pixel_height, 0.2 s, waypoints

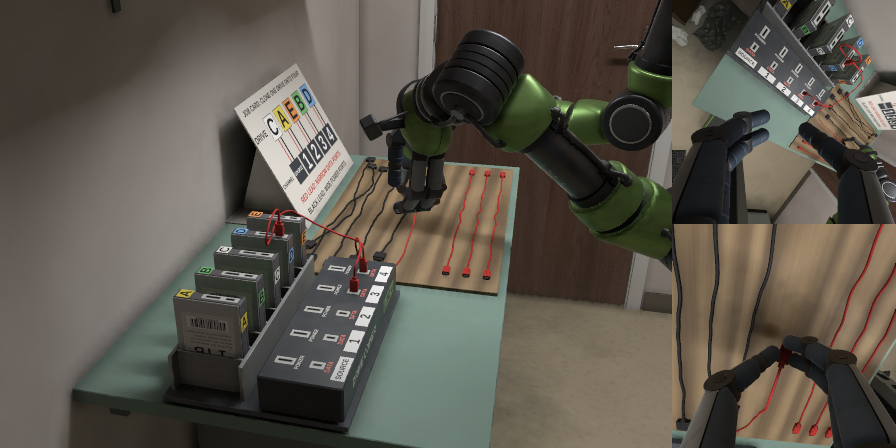R 173 624 1432, 5 100 4, 100 -5 8, 5, tips 0 -13 145, 12 8 146, -12 11 146. L 81 367 882, -19 92 33, -29 -38 88, 32, tips 0 25 146, 12 -24 147, -12 -24 147. Base. Camera 690, -1 43 90, 100 2 0

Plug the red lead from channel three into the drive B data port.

R421187098499500501495t500504499i500501500m500492497 L404180320501505494501t500500500i500500500m500499500 B500500500
